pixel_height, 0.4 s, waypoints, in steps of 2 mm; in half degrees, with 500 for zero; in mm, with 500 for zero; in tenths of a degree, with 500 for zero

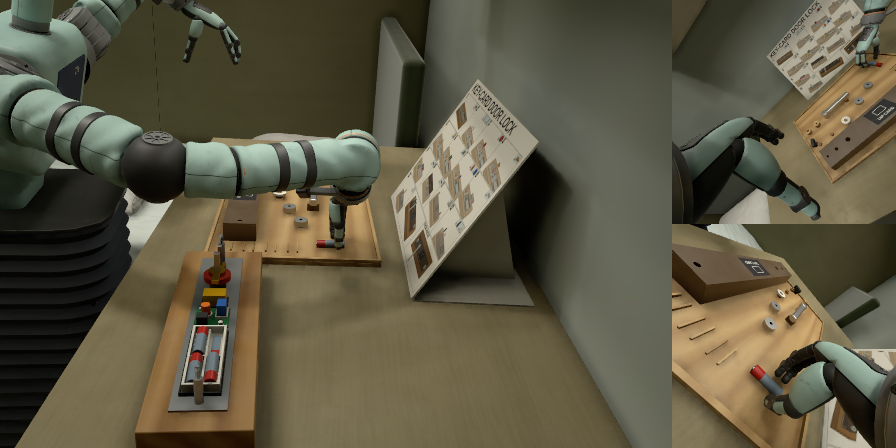R 28 479 992, 0 100 -1, -3 1 100, 25, tips 13 20 104, 20 58 105, 5 58 105. L -246 243 1330, 0 100 0, -99 0 -12, 81, tips 13 10 103, 18 -89 104, 3 -90 105. Base. Camera 1327, 2 41 91, 100 -5 0

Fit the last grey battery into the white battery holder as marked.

R337241420500500500501t500500500i501500500m500500500 B500500500
